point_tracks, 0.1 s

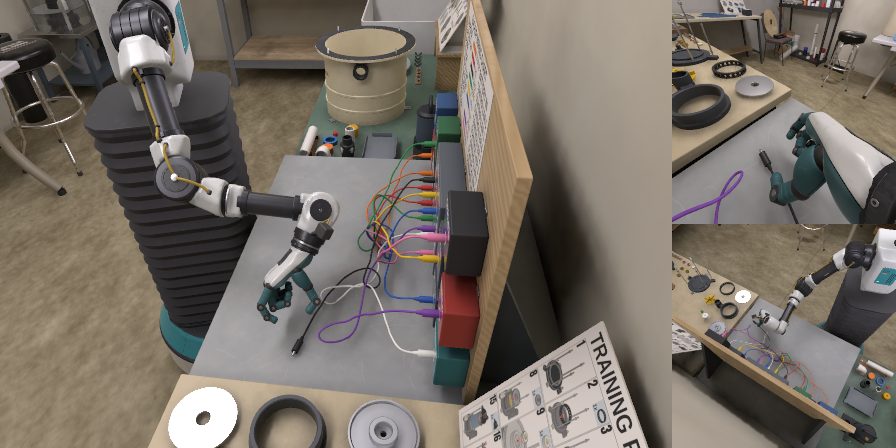R -87 187 935, 20 97 14, -96 23 -19, 37, tips 15 11 113, 15 83 113, 6 44 74, -10 40 66, -21 39 59. Base. Camera 1583, -5 -77 -64
0: (278.3, 259.0, 0.917)
1: (305.2, 312.7, 0.940)
2: (277.5, 320.3, 0.929)
3: (0.015, 0.011, 0.113)
4: (0.015, 0.083, 0.113)
5: (0.006, 0.044, 0.074)
6: (-0.010, 0.040, 0.066)
7: (-0.021, 0.039, 0.059)
base: (0.000, 0.000, 0.000)

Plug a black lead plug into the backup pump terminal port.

0: (278.8, 264.5, 0.926)
1: (305.2, 317.9, 0.948)
2: (277.4, 325.2, 0.937)
6: (-0.010, 0.040, 0.065)
